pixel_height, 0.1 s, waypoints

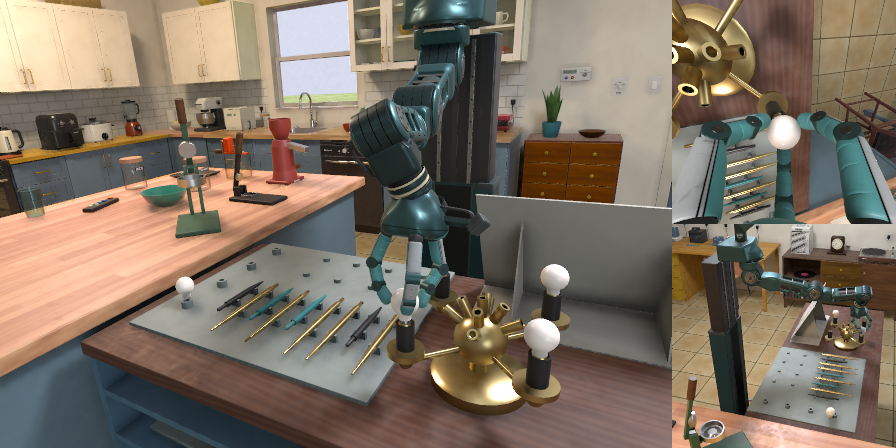R 83 305 560, -14 97 -22, -88 -22 -41, 38, tips 0 -27 153, 23 13 153, -25 14 152. Base. Camera 481, -2 31 95, 100 6 0

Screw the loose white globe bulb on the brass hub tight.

R405298176500504500485t500502499i496498498m502499499 B499500500
